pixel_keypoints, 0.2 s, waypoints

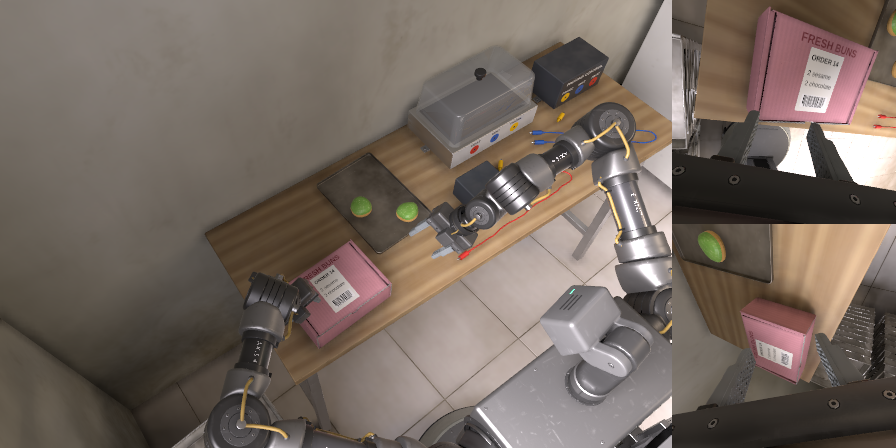R 216 45 1340, -51 38 78, 70 70 12, 68. L -71 193 1287, 28 24 93, 73 -68 -4, 54. Base. Camera 1362, -6 -54 -84

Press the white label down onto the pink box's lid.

R621498500575507500600545500 L433628467465615472437654471 B500500500
